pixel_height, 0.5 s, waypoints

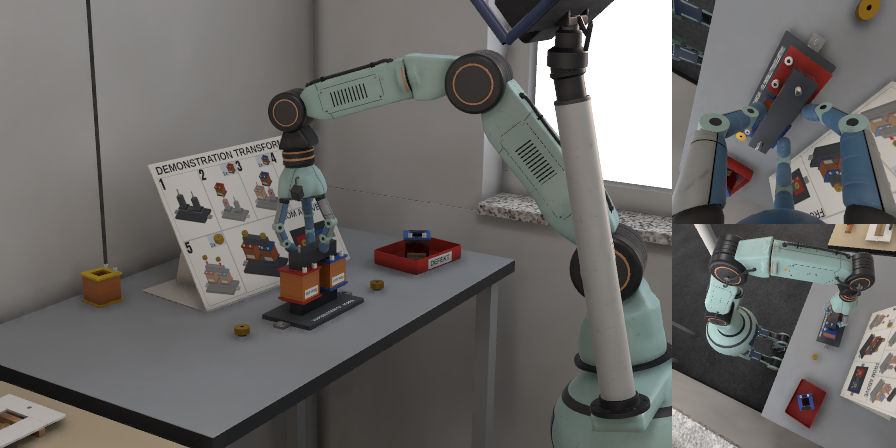R -54 585 1909, 10 99 -5, -83 11 54, 48, tips 0 -32 149, 26 16 147, -28 16 147. Base. Camera 717, 0 28 96, 100 1 0

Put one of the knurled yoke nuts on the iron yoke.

R298218185498469503503t500499498i502500500m500501500 B499500500
